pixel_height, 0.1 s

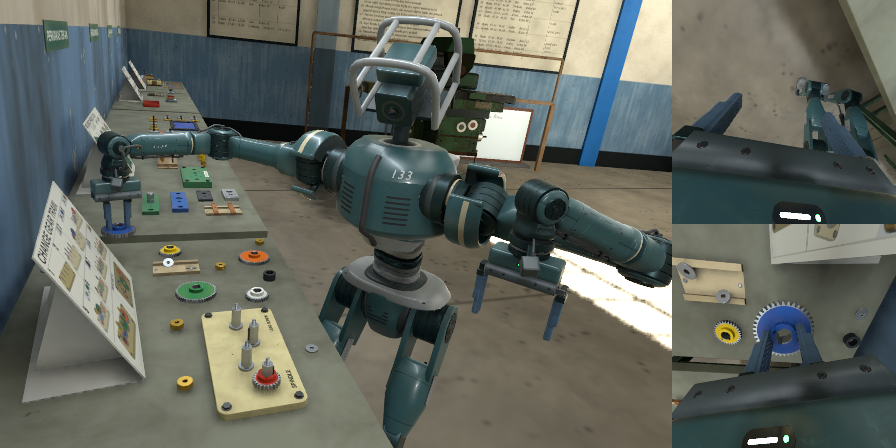R -523 486 1176, -1 100 0, -79 0 -61, 34. L 339 399 709, 1 100 1, -83 0 56, 110. Base. Camera 607, 3 34 94, 100 -10 0

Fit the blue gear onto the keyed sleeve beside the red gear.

R133226128500497499488 L511317208500500500500 B500500500
